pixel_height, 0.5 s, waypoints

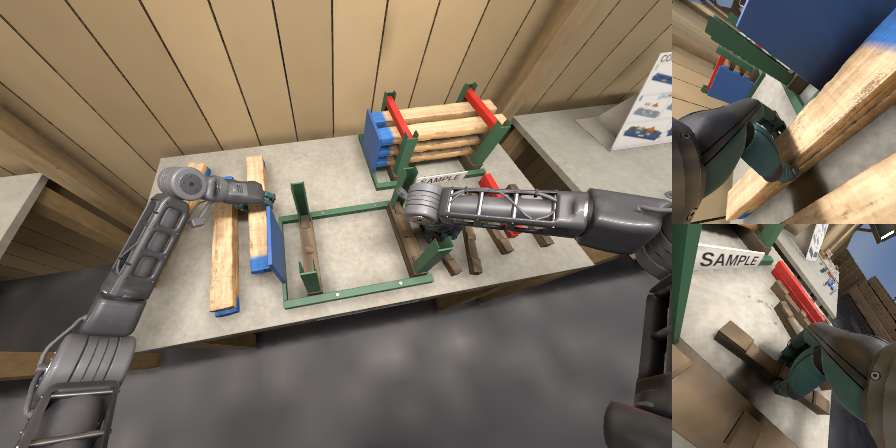R 291 587 293, 6 98 -17, 94 0 34, 20, tips 15 28 124, 24 63 126, 6 63 125, -10 40 66. L -237 561 387, -7 94 32, -98 0 -22, 49, tips 15 -14 124, 24 -78 126, 6 -78 125, -11 -42 57. Base. Head -10 60. Camera 606, 0 87 50, 100 0 0

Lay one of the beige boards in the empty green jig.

R437235032500500500482t502520494i499491497m499492497r500500495 L255203059500500500485t501476496i499512498m500513497r500499499 B500500500
